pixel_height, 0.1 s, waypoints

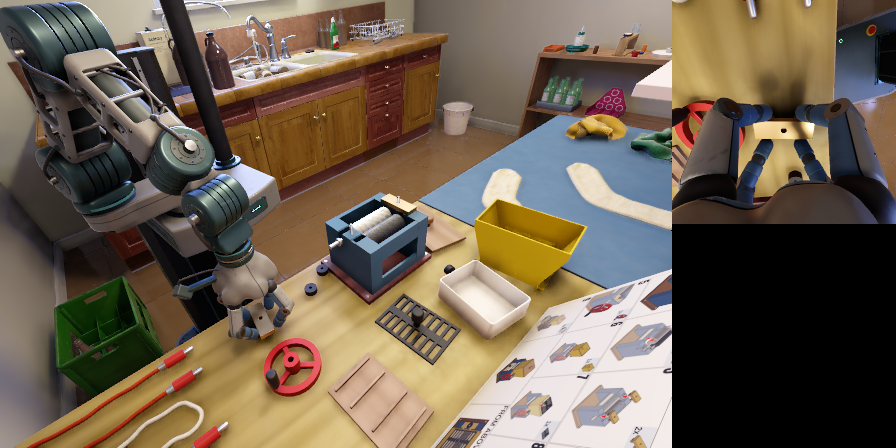R -196 494 381, 1 100 0, 26 0 97, 49, tips 0 -34 157, 34 0 157, 0 34 158, -35 0 157. Base. Camera 524, -6 60 80, 100 10 0

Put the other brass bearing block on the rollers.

R259316030500500500491t500506500i498500499m500498499r506500500 B500500501
